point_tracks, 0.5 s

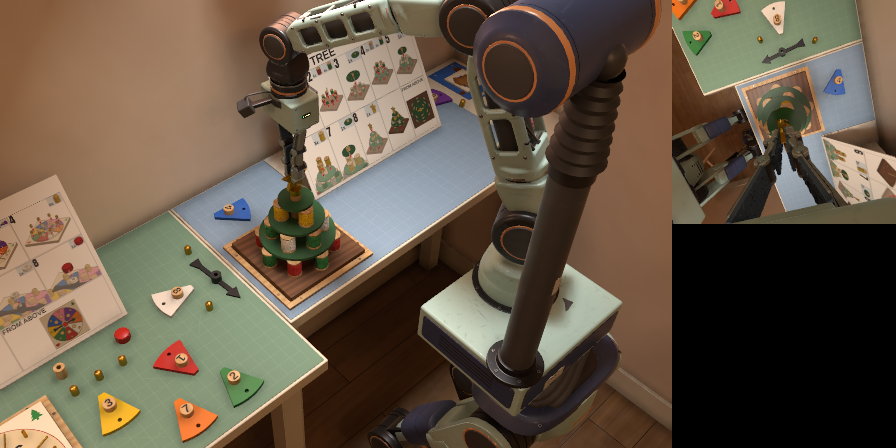R -79 -103 1384, 1 72 70, -63 -54 56, 8. Base. Camera 1125, 0 -71 -70
0: (289.9, 117.1, 1.301)
1: (297.5, 172.5, 1.377)
2: (288.8, 165.2, 1.392)
base: (0.000, 0.000, 0.000)

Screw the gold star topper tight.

0: (290.0, 113.6, 1.295)
1: (303.4, 174.4, 1.361)
2: (283.2, 157.3, 1.397)
